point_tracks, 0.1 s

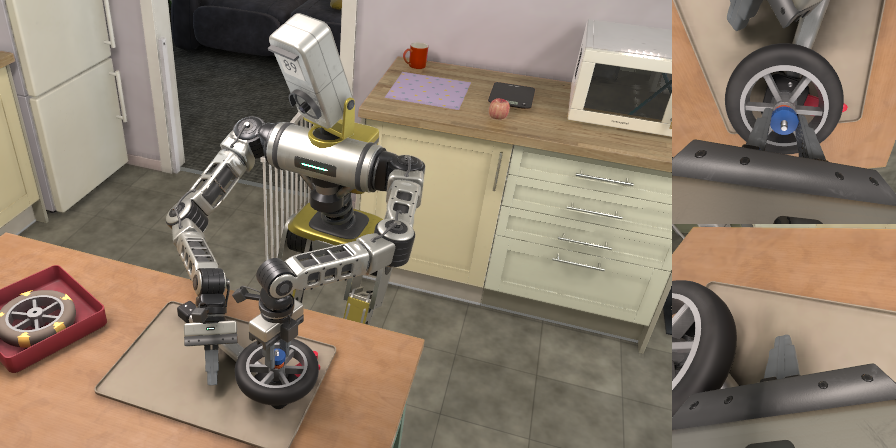R -263 332 1413, 6 98 -19, -99 4 -14, 0. L -122 274 1375, -4 82 57, 64 -41 65, 33. Base. Camera 1118, 4 -82 -56
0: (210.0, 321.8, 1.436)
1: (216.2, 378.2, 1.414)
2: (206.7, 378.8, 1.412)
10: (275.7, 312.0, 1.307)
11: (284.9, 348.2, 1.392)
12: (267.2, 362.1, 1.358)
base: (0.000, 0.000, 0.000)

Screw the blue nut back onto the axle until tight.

0: (208.5, 318.8, 1.432)
1: (214.7, 375.3, 1.410)
2: (205.2, 376.0, 1.407)
10: (275.8, 311.2, 1.307)
11: (279.7, 351.7, 1.382)
12: (272.8, 357.0, 1.369)
